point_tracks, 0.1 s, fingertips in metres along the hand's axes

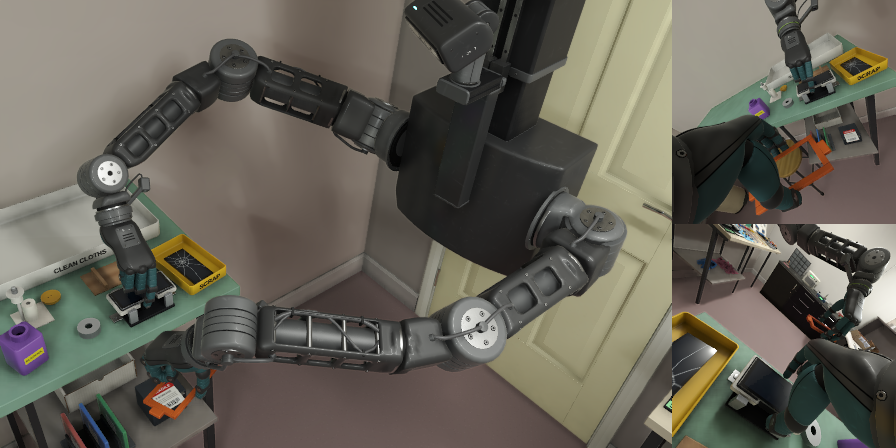R -373 124 1180, -19 82 54, 66 51 -55, 39, tips 15 10 124, 15 84 125, 6 43 70, -10 40 63. L -245 249 991, -9 78 62, 90 33 -29, 54, tips 15 -11 124, 24 -79 126, 6 -79 125, -10 -43 56. Base. Camera 907, 9 -78 -62
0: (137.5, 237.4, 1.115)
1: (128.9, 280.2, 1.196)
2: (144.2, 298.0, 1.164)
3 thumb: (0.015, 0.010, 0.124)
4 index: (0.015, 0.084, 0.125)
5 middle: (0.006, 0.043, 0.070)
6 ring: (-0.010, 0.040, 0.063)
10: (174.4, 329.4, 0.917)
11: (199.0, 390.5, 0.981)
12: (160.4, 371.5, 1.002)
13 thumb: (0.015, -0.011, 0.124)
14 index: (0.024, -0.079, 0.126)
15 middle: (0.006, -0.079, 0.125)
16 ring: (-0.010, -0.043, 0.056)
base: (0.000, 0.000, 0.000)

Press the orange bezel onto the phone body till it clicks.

0: (137.5, 237.4, 1.115)
1: (128.9, 280.2, 1.196)
2: (144.2, 298.0, 1.163)
4 index: (0.015, 0.084, 0.126)
5 middle: (0.006, 0.044, 0.074)
6 ring: (-0.010, 0.041, 0.066)
10: (174.4, 329.3, 0.917)
11: (195.1, 388.5, 0.983)
12: (164.2, 373.4, 1.000)
13 thumb: (0.017, -0.037, 0.120)
14 index: (0.023, -0.067, 0.124)
15 middle: (0.006, -0.066, 0.122)
